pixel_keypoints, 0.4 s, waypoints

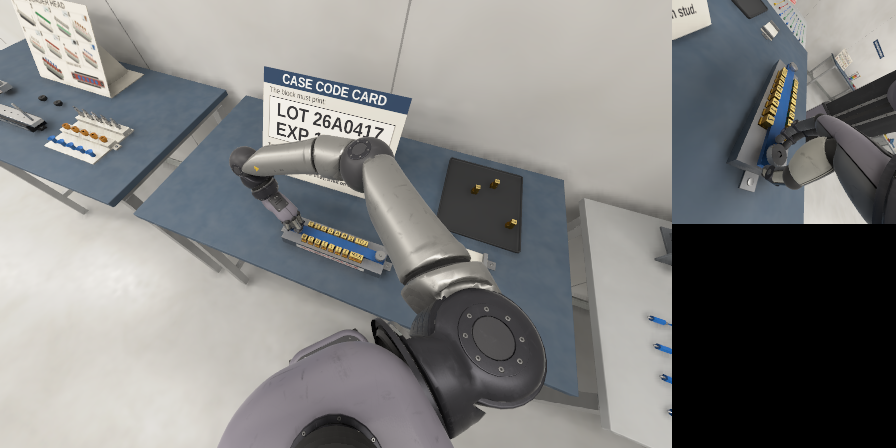R -122 -4 676, -1 49 87, 75 58 -32, 33, tips 12 17 104, 20 62 106, 5 62 105, -9 34 55. Base. Head -24 61. Camera 645, 0 -49 -87

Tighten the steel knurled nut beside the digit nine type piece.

R448459500445500481466493518t500500500i500500500m500500500r500500501 B500500500
